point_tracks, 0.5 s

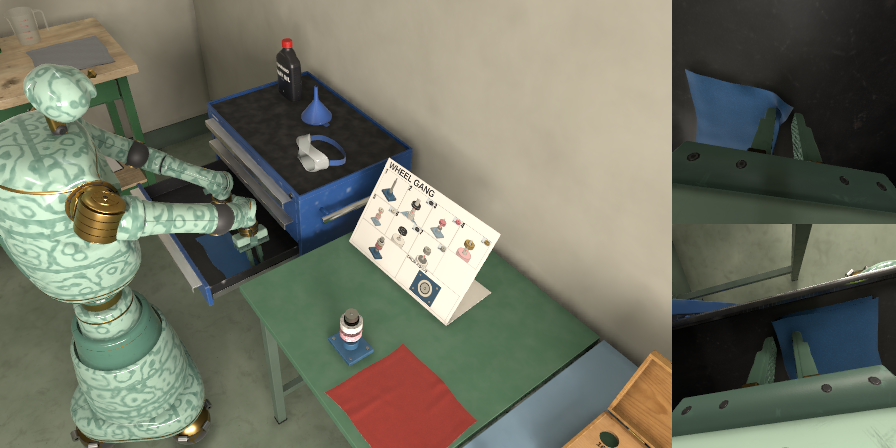R -273 128 1864, 13 85 52, -83 38 -42, 22. L -397 14 1988, 0 75 67, 82 -38 42, 22. Base. Camera 2050, 0 -73 -68
0: (248.2, 231.0, 1.802)
1: (260.9, 257.9, 1.872)
2: (250.1, 262.9, 1.855)
10: (222.0, 201.7, 1.908)
11: (231.8, 224.8, 1.997)
12: (221.4, 229.1, 1.979)
base: (0.000, 0.000, 0.000)

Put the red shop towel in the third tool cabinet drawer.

0: (244.3, 219.7, 1.762)
1: (259.4, 246.7, 1.835)
2: (244.5, 253.4, 1.812)
10: (217.5, 190.5, 1.866)
11: (229.4, 213.9, 1.958)
12: (215.3, 219.7, 1.935)
